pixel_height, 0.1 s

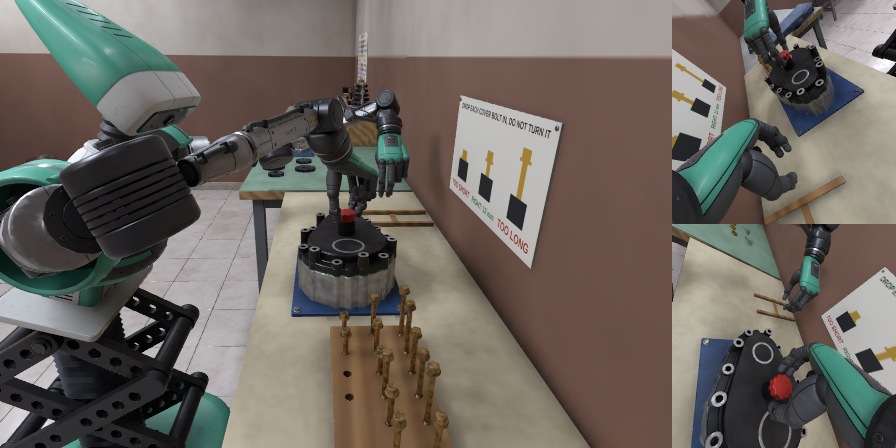R 23 281 740, 1 100 -2, 59 1 81, 45, tips 15 17 124, 24 76 125, 7 77 125, -10 40 66, -22 39 60. L 124 311 993, -1 100 2, -3 -2 100, 30, tips 15 -24 124, 24 -69 125, 6 -69 125, -10 -40 66, -21 -39 60. Base. Camera 429, 0 38 92, 100 -1 0

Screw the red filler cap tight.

R346213147500443501499t500500500i500500500m500500500r500500500l500500499 L383188119500500500501t500500500i500500500m500500500r500500500l501500500 B500500500
